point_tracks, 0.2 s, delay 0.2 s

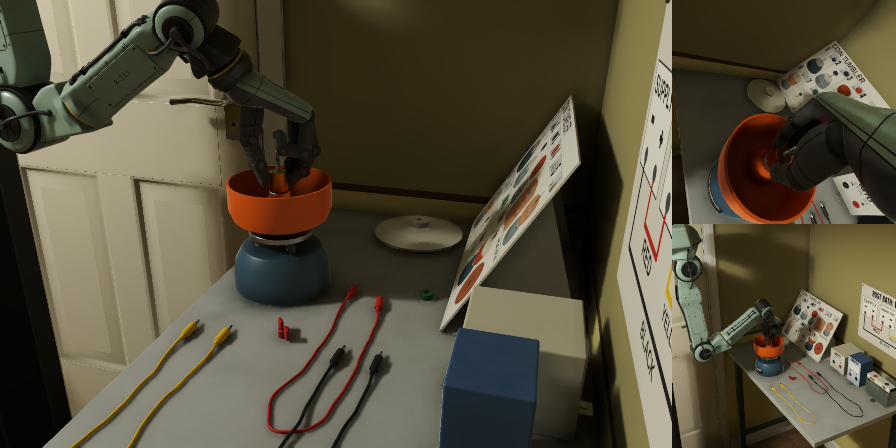R -86 -78 955, 0 92 39, 91 -16 38, 20, tips 18 34 149, 31 73 151, 8 73 150, -13 49 75. Base. Camera 485, -1 -92 -38
0: (275.2, 92.3, 0.909)
1: (265.4, 173.4, 0.948)
2: (290.4, 170.0, 0.963)
3: (0.018, 0.034, 0.149)
4: (0.031, 0.073, 0.151)
5: (0.008, 0.073, 0.150)
6: (-0.013, 0.049, 0.075)
base: (0.000, 0.000, 0.000)

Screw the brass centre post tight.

0: (274.8, 92.2, 0.910)
1: (269.8, 171.3, 0.957)
2: (285.8, 172.0, 0.954)
3: (0.021, 0.044, 0.147)
4: (0.030, 0.067, 0.148)
5: (0.008, 0.069, 0.148)
6: (-0.013, 0.050, 0.070)
